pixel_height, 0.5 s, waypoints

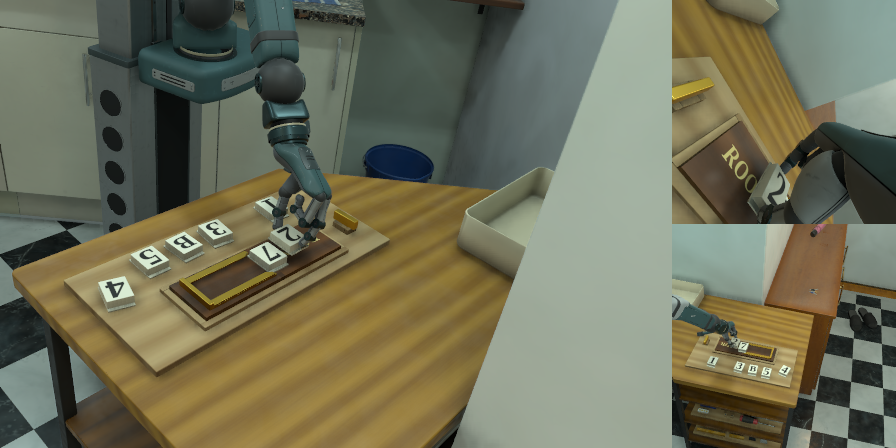R 12 596 851, -23 94 -27, 74 -1 -67, 28, tips 14 16 124, 15 73 125, 6 45 63. Camera 660, 8 56 83, 99 -14 0

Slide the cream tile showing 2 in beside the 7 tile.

R291238049495497500484t500507499i501493499m500500500
